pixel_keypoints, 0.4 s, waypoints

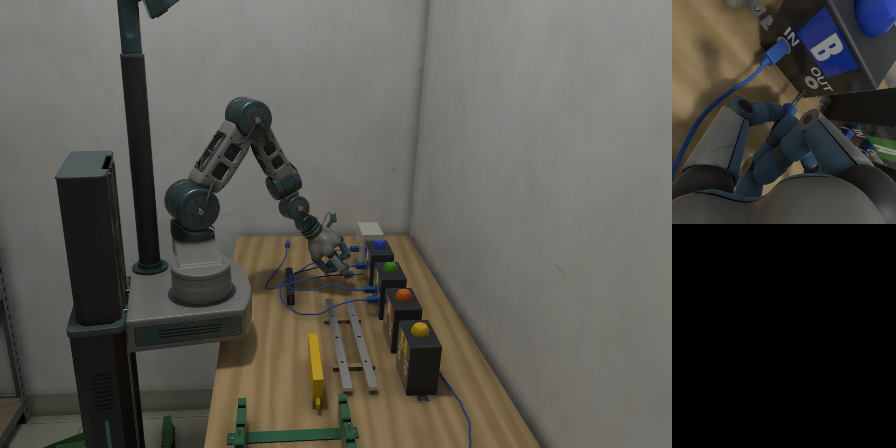R 28 142 1680, 56 72 40, 22 34 -91, 10, tips 0 -15 158, -23 0 99, 0 14 158, 10 0 138. Base. Camera 770, 4 -94 -34

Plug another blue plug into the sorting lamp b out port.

R488525504510566499511570504t500517491i500500500m500477486r501500499 B500500500
